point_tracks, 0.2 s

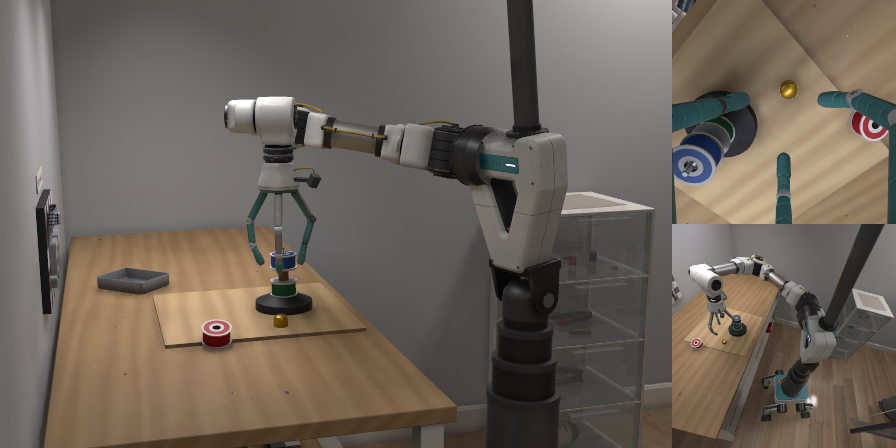R -112 76 1773, 1 98 18, -85 10 -52, 77, tips 0 -45 199, 39 22 200, -39 22 199. Base. Camera 538, -1 -98 -18
0: (278.2, 202.0, 1.751)
1: (300.3, 258.1, 1.798)
2: (257.6, 263.9, 1.748)
3: (0.000, -0.045, 0.199)
4: (0.039, 0.022, 0.200)
5: (-0.039, 0.022, 0.199)
base: (0.000, 0.000, 0.000)

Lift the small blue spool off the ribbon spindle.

0: (279.6, 183.0, 1.790)
1: (303.5, 238.1, 1.838)
2: (257.3, 243.5, 1.788)
3: (0.000, -0.049, 0.199)
4: (0.042, 0.025, 0.200)
5: (-0.043, 0.024, 0.199)
